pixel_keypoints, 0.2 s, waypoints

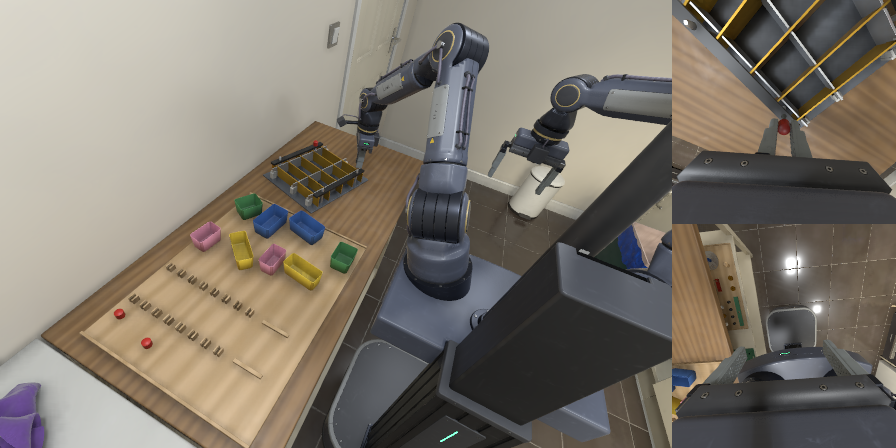R 458 -112 798, -15 70 70, 89 40 -21, 110. L 80 -214 1087, -15 70 70, 1 -70 71, 17. Base. Camera 695, 15 -70 -70

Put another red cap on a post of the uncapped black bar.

R706371500652420500703448500 L529363506522408500521413511 B500500500
